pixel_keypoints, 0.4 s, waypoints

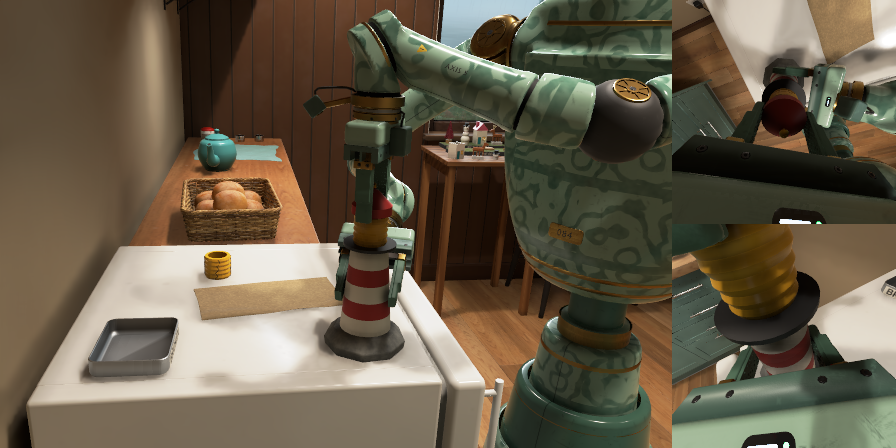R 43 98 818, -20 66 -72, -98 -10 18, 65. L 49 -22 791, -3 95 30, 39 -27 88, 55. Base. Camera 421, 4 -95 -30

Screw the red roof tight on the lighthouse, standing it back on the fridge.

R541516499554607501504598498 L539345499552467500515486501 B500500500
